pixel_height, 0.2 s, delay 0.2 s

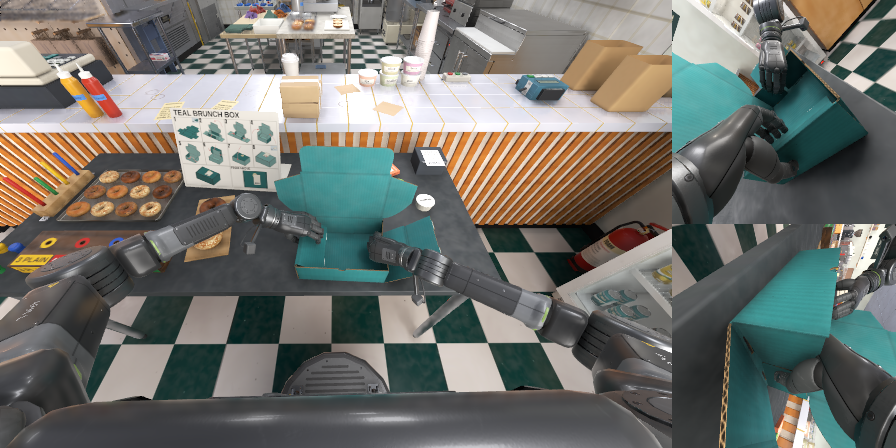R 142 614 398, 9 63 77, -100 5 8, 0, tips 16 40 125, 21 53 125, 4 52 125, -13 50 122, -27 51 109. L -91 592 405, 21 96 19, -98 21 5, 47, tips 15 -18 124, 21 -80 125, 4 -80 125, -12 -76 122, -28 -78 109. Base. Head -1 51. Camera 654, 0 78 62, 100 0 0

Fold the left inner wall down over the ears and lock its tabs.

R379246037500501500500t501514494i500496499m500495497r501497499l500500500 L307241056503500508481t501494500i499506500m500503500r500503499l500503500 B500500500 E501500
